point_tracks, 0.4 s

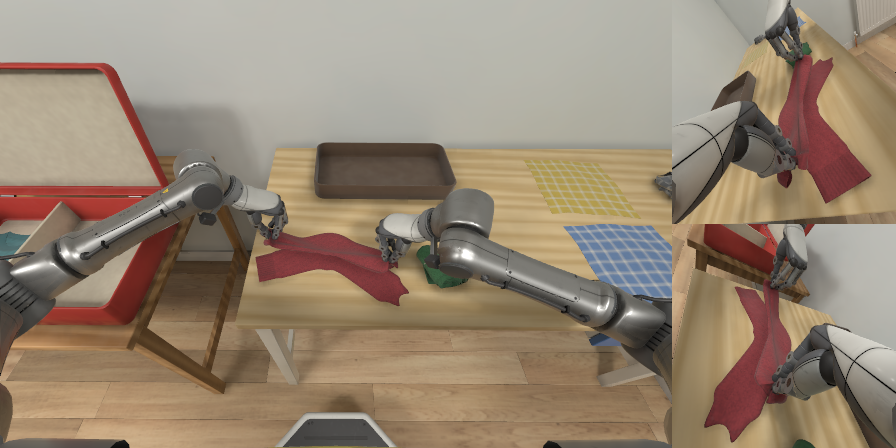R 126 75 672, 0 64 77, -78 -48 40, 0, tips 17 41 136, 24 54 135, 7 55 136, -12 51 131. L -162 22 717, -1 64 77, -96 20 -18, 0, tips 17 -41 136, 25 -56 136, 7 -57 136, -12 -52 131. Base. Head 0 50. Camera 1468, 0 -64 -77
0: (396.7, 221.9, 0.580)
1: (391.8, 256.8, 0.668)
2: (384.6, 252.4, 0.676)
3: (0.017, 0.041, 0.136)
4: (0.024, 0.054, 0.135)
5: (0.007, 0.055, 0.136)
6: (-0.012, 0.051, 0.131)
10: (262.0, 198.1, 0.625)
11: (266.9, 232.5, 0.716)
12: (274.8, 230.9, 0.719)
13: (0.017, -0.041, 0.136)
14: (0.025, -0.056, 0.136)
15: (0.007, -0.057, 0.136)
16: (-0.012, -0.052, 0.131)
base: (0.000, 0.000, 0.000)
head: (0.002, 0.874)

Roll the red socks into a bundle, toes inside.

0: (396.7, 229.9, 0.579)
1: (391.8, 263.8, 0.667)
2: (384.6, 259.3, 0.675)
3: (0.020, 0.064, 0.128)
4: (0.023, 0.046, 0.132)
5: (0.007, 0.049, 0.133)
6: (-0.012, 0.052, 0.131)
10: (261.6, 205.5, 0.623)
11: (266.5, 239.2, 0.714)
12: (274.6, 237.5, 0.717)
13: (0.020, -0.063, 0.128)
14: (0.023, -0.044, 0.131)
15: (0.007, -0.050, 0.133)
